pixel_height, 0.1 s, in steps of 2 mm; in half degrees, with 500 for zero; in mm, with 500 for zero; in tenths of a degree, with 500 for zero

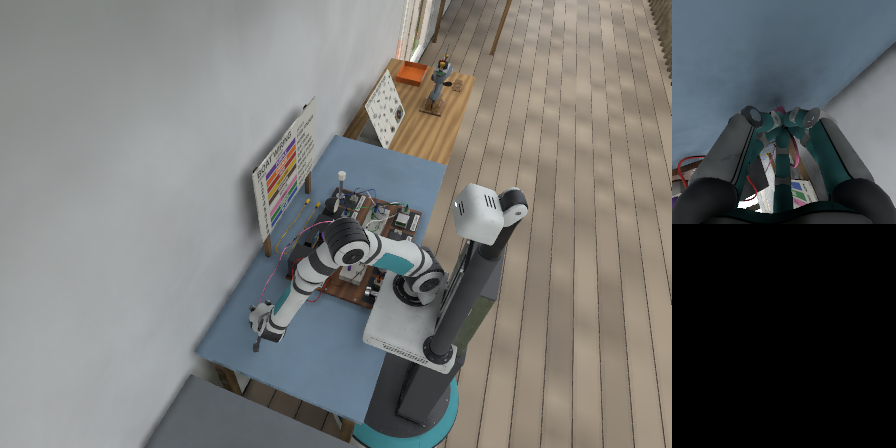R -214 1356 743, -27 74 61, -30 -67 67, 9, tips 0 -11 145, 10 -4 145, 9 9 146, -9 9 146, -10 -4 145. Base. Camera 2196, 3 76 65, 100 -4 0

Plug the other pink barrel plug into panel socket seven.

R260314417500500501491t500503498i496501497m494495496r505496496l504501497 B500500500
